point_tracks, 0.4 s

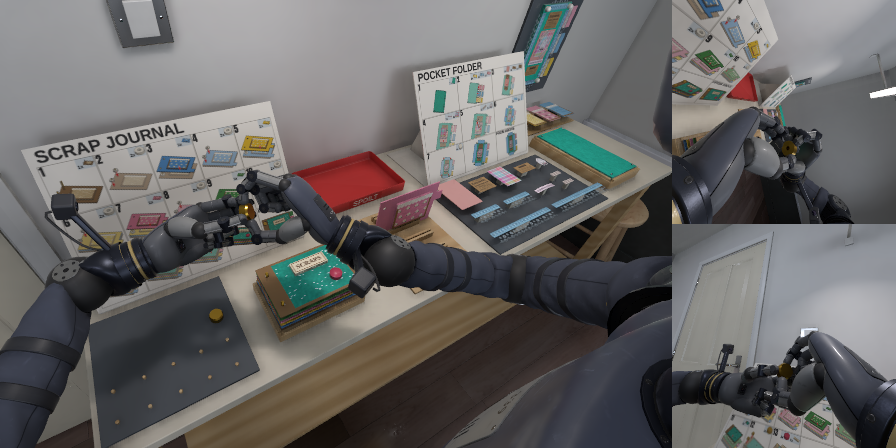R -135 -17 507, -97 13 20, -18 -95 -27, 11, tips 18 28 106, 18 63 108, 6 44 67, -10 40 59, -21 40 54. L -132 -13 505, 96 -15 -22, -13 48 -87, 17, tips 15 -30 124, 24 -64 125, 6 -61 124, -10 -43 57, -22 -41 52. Base. Camera 598, 6 -72 -69
0: (321.1, 198.8, 0.482)
1: (241.9, 220.9, 0.511)
2: (236.4, 200.2, 0.503)
3: (0.018, 0.028, 0.106)
4: (0.018, 0.063, 0.108)
5: (0.006, 0.044, 0.067)
6: (-0.010, 0.040, 0.059)
7: (-0.021, 0.040, 0.054)
10: (167.7, 226.3, 0.532)
11: (236.1, 220.1, 0.489)
12: (245.6, 208.1, 0.521)
13: (0.015, -0.030, 0.124)
14: (0.024, -0.064, 0.125)
15: (0.006, -0.061, 0.124)
16: (-0.010, -0.043, 0.057)
17: (-0.022, -0.041, 0.052)
base: (0.000, 0.000, 0.000)

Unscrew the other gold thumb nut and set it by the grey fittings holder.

0: (321.2, 199.1, 0.482)
1: (241.0, 217.6, 0.509)
2: (237.4, 204.1, 0.504)
3: (0.018, 0.030, 0.106)
4: (0.019, 0.057, 0.106)
5: (0.006, 0.045, 0.063)
6: (-0.010, 0.041, 0.057)
7: (-0.021, 0.042, 0.051)
10: (167.7, 226.1, 0.532)
11: (236.1, 220.0, 0.489)
12: (245.6, 207.8, 0.521)
13: (0.015, -0.029, 0.124)
14: (0.024, -0.065, 0.125)
15: (0.006, -0.062, 0.124)
17: (-0.021, -0.041, 0.052)
